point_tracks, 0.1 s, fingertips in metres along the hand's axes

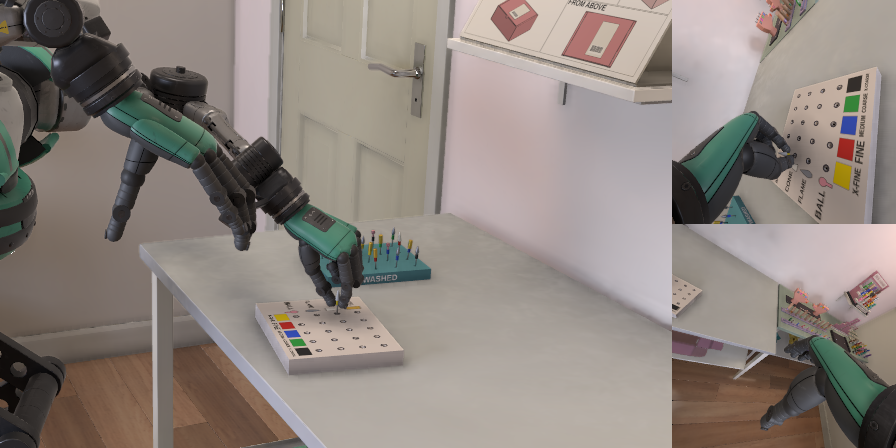R -147 6 1044, -4 95 30, 100 2 8, 96, tips 15 -12 123, 21 106 124, 4 106 125, -13 107 122, -28 104 102. L 1 105 1584, 15 88 46, -87 -10 48, 0, tips 15 -38 124, 16 -57 125, 6 -44 73, -10 -40 65, -21 -40 58. Camera 614, 4 -95 -30
0: (177.3, 102.3, 1.009)
1: (114.4, 228.0, 1.040)
2: (239.7, 230.4, 1.049)
3 thumb: (0.015, -0.012, 0.123)
4 index: (0.021, 0.106, 0.124)
5 middle: (0.004, 0.106, 0.125)
6 ring: (-0.013, 0.107, 0.122)
7 little: (-0.028, 0.104, 0.102)
10: (322.2, 223.3, 1.529)
11: (329.5, 296.7, 1.589)
12: (341.8, 298.5, 1.579)
13 thumb: (0.015, -0.038, 0.124)
14 index: (0.016, -0.057, 0.125)
15 middle: (0.006, -0.044, 0.073)
16 ring: (-0.010, -0.040, 0.065)
17 little: (-0.021, -0.040, 0.058)

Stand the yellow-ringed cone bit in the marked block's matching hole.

0: (177.3, 102.2, 1.009)
1: (114.3, 227.9, 1.040)
2: (239.7, 230.4, 1.049)
10: (322.2, 223.2, 1.529)
11: (329.5, 296.6, 1.589)
12: (341.9, 298.4, 1.579)
13 thumb: (0.016, -0.036, 0.124)
14 index: (0.016, -0.059, 0.125)
